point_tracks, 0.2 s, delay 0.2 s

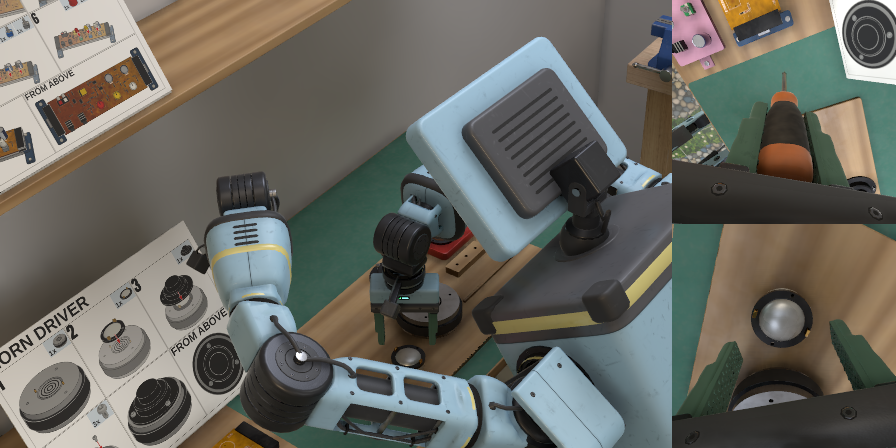R 120 189 1887, 7 79 60, -99 1 11, 74. L -112 131 1694, 9 80 59, -29 -55 79, 29. Base. Camera 1360, -7 -80 -60
0: (403.4, 280.9, 1.815)
1: (434.0, 335.2, 1.882)
2: (378.0, 335.0, 1.893)
10: (251.1, 246.8, 1.623)
11: (257.6, 299.8, 1.713)
12: (265.1, 319.4, 1.675)
base: (0.000, 0.000, 0.000)

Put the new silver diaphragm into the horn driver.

0: (404.7, 299.1, 1.831)
1: (435.0, 352.4, 1.898)
2: (379.5, 352.0, 1.909)
10: (250.8, 247.2, 1.623)
11: (259.6, 305.9, 1.702)
12: (262.7, 313.9, 1.686)
